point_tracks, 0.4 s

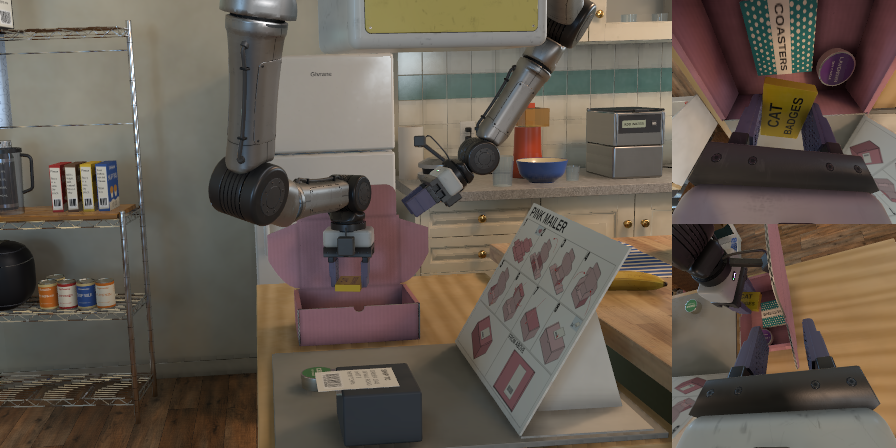R 163 -39 1730, -80 60 1, -9 -13 99, 44. L 28 110 1628, 3 99 16, 99 0 -16, 49. Base. Camera 506, -3 -98 -17
0: (457.5, 170.2, 1.730)
1: (414.9, 206.1, 1.699)
2: (409.4, 202.9, 1.762)
10: (347.3, 218.9, 1.608)
11: (366.3, 278.6, 1.622)
12: (331.9, 278.4, 1.633)
base: (0.000, 0.000, 0.000)

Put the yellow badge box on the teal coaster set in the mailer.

0: (457.6, 170.2, 1.730)
1: (415.0, 206.1, 1.698)
2: (409.5, 203.0, 1.762)
10: (344.4, 251.9, 1.652)
11: (361.5, 308.7, 1.675)
12: (330.2, 310.2, 1.670)
